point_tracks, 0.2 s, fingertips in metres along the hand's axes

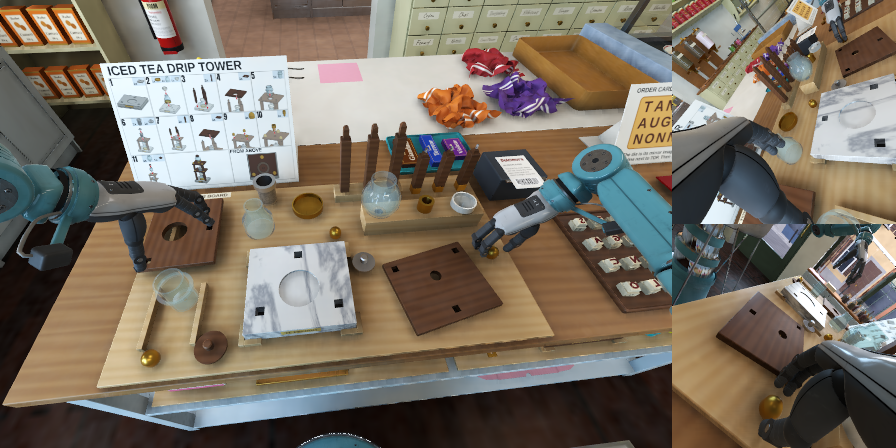R 338 51 630, -3 63 78, -99 6 -9, 40, tips 15 19 124, 24 74 125, 6 74 125. L -255 25 470, 0 63 78, -63 60 -49, 96, tips 15 12 123, 23 -106 124, 6 -106 125. Base. Camera 1319, 0 -63 -78
0: (524.0, 209.2, 0.537)
1: (507.8, 246.0, 0.633)
2: (480.9, 248.0, 0.627)
3 thumb: (0.015, 0.019, 0.124)
4 index: (0.024, 0.074, 0.125)
5 middle: (0.006, 0.074, 0.125)
10: (133.7, 183.0, 0.377)
11: (138.8, 263.4, 0.442)
12: (204.5, 217.0, 0.499)
13 thumb: (0.015, 0.012, 0.123)
14 index: (0.023, -0.106, 0.124)
15 middle: (0.006, -0.106, 0.125)
base: (0.000, 0.000, 0.000)

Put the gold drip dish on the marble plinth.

0: (530.2, 199.3, 0.515)
1: (513.1, 239.1, 0.611)
2: (484.0, 240.7, 0.606)
3 thumb: (0.015, 0.018, 0.124)
4 index: (0.024, 0.076, 0.125)
5 middle: (0.006, 0.077, 0.125)
10: (124.1, 175.7, 0.378)
11: (129.0, 255.1, 0.445)
12: (198.8, 212.9, 0.498)
